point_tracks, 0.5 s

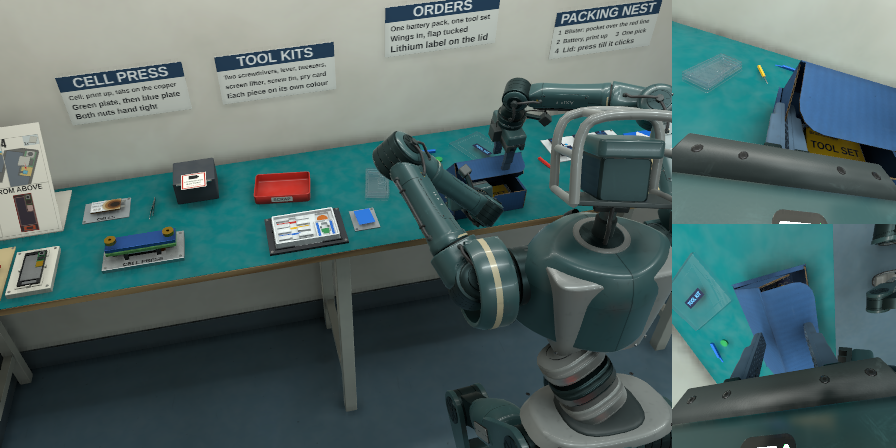R 434 -174 1643, 3 64 77, 20 75 -63, 51. L 316 -106 1673, -19 -36 91, 97 -21 13, 1. Base. Camera 1119, -5 -76 -65
0: (509.1, 121.7, 1.551)
1: (495.7, 147.3, 1.666)
2: (505.6, 166.0, 1.621)
10: (471.3, 197.9, 1.563)
11: (457.4, 182.4, 1.674)
12: (449.8, 184.0, 1.672)
base: (0.000, 0.000, 0.000)

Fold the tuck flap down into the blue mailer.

0: (509.1, 121.8, 1.551)
1: (495.8, 147.3, 1.666)
2: (505.6, 166.0, 1.621)
10: (472.3, 199.0, 1.558)
11: (460.7, 182.8, 1.670)
12: (448.4, 185.4, 1.665)
